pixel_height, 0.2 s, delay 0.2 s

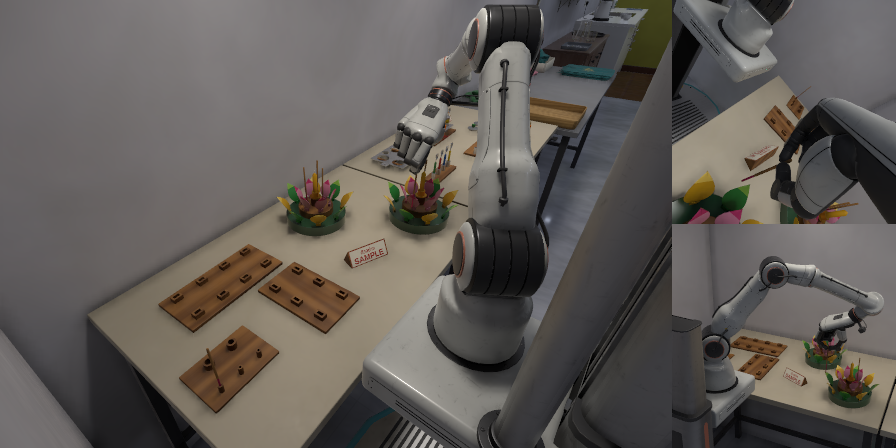R 215 478 935, -22 97 -2, -48 -13 -87, 0, tips 24 53 154, 27 75 157, 9 63 94, -14 59 84, -31 58 76. Base. Camera 698, 0 57 82, 100 1 0

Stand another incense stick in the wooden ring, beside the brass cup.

R429160221501514498500t501503499i500497498m500500500r500500500l501500500
